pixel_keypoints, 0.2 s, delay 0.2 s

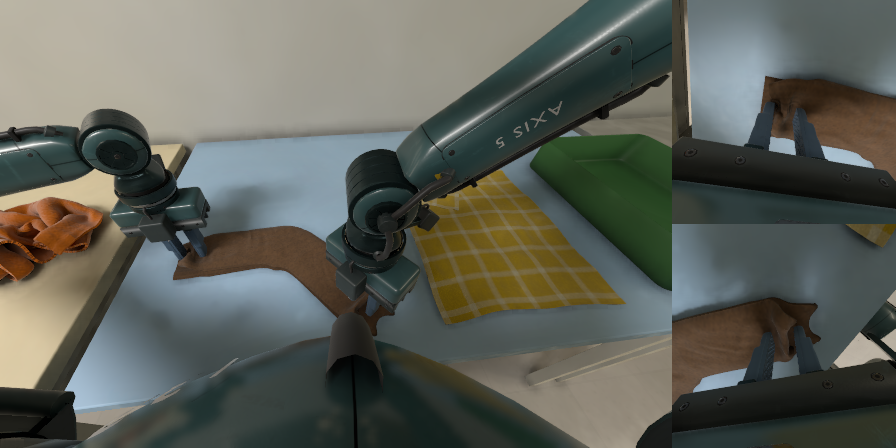R 42 115 376, 1 69 73, 71 51 -49, 25. L -260 47 442, -1 69 72, 98 -14 14, 24. Base. Head 3 47. Camera 1178, 0 -68 -73

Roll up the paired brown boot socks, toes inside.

R554522422523579461561628419 L308445441368524456324533450
